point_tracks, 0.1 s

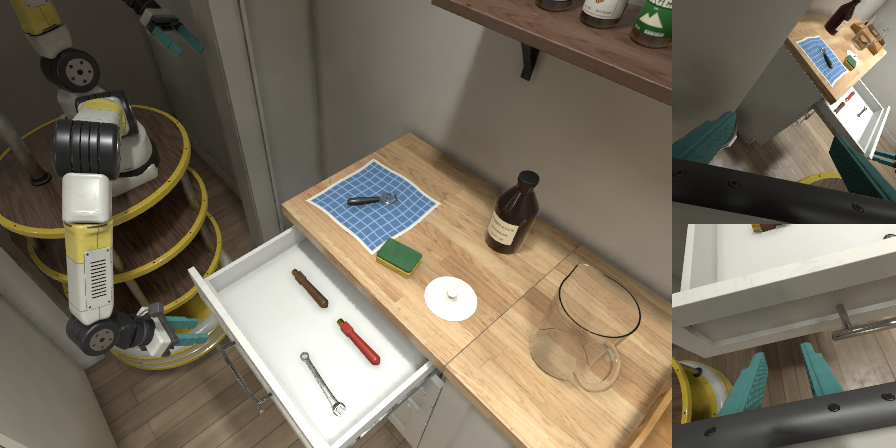R -339 261 1077, 52 20 83, 62 58 -52, 40. L -452 -535 1354, 70 70 12, -27 42 -87, 110. Camera 1018, -2 -66 -75
0: (154.0, 330.1, 0.977)
1: (190.6, 321.2, 1.093)
2: (201.9, 338.8, 1.061)
10: (158.5, 19.1, 1.339)
11: (175.6, 50.4, 1.298)
12: (199.2, 47.2, 1.410)

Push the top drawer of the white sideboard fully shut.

0: (154.5, 330.5, 0.979)
1: (191.0, 321.7, 1.094)
2: (202.3, 339.2, 1.063)
10: (158.5, 19.2, 1.339)
11: (175.6, 50.4, 1.298)
12: (199.2, 47.2, 1.411)
